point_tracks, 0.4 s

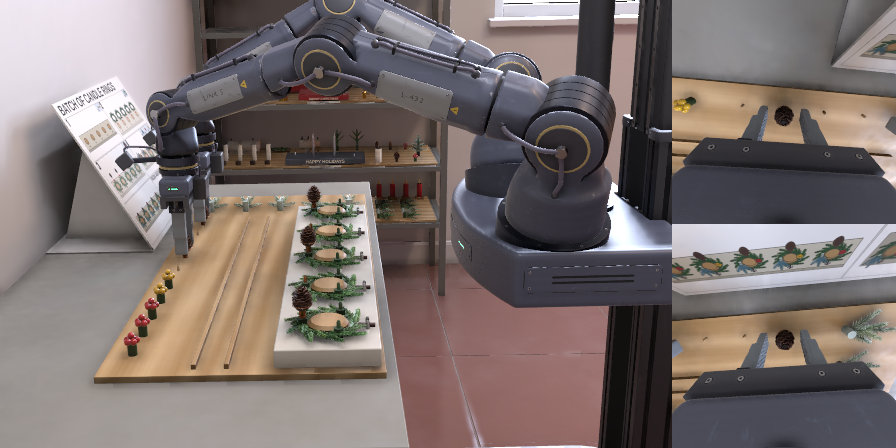R -256 -24 1570, 2 96 28, 0 -28 96, 46. L -256 31 1387, 2 96 28, 0 -28 96, 46. Base. Camera 459, -2 -96 -29
0: (196.9, 148.7, 1.536)
1: (198.5, 215.2, 1.538)
2: (203.9, 205.9, 1.602)
10: (178.0, 171.9, 1.353)
11: (186.8, 235.5, 1.419)
12: (179.9, 247.3, 1.356)
base: (0.000, 0.000, 0.000)

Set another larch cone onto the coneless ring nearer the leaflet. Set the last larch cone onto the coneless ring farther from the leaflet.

0: (196.9, 152.0, 1.538)
1: (199.5, 216.8, 1.551)
2: (203.1, 210.6, 1.593)
10: (177.7, 175.9, 1.355)
11: (185.5, 241.3, 1.409)
12: (181.4, 248.7, 1.370)
